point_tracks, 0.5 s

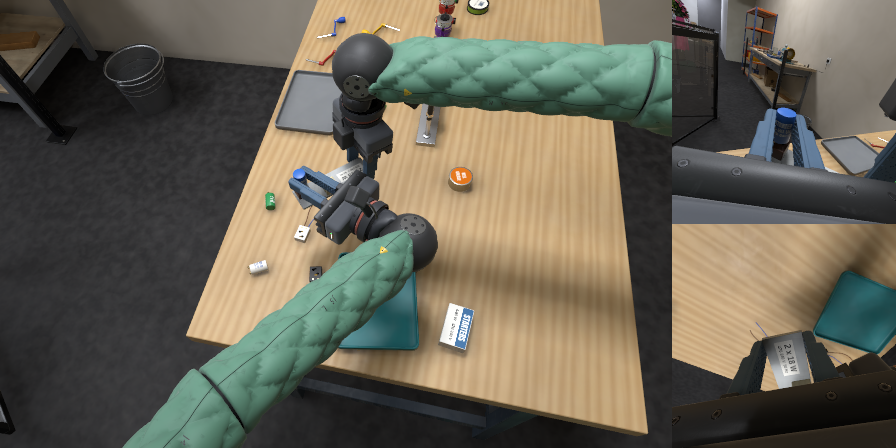R 44 -104 794, 3 54 84, 50 72 -47, 43. L -57 -74 747, -79 -49 36, 61 -70 37, 20. Camera 810, -7 -51 -86
0: (361.1, 114.0, 0.693)
1: (350.3, 152.6, 0.809)
2: (369.1, 176.1, 0.779)
10: (359.2, 213.4, 0.703)
11: (308.4, 170.8, 0.754)
12: (293.3, 186.6, 0.739)

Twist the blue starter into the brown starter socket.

0: (361.2, 113.9, 0.693)
1: (351.8, 154.3, 0.807)
2: (367.6, 174.1, 0.781)
10: (359.3, 215.7, 0.708)
11: (305.2, 176.9, 0.756)
12: (297.4, 185.1, 0.748)
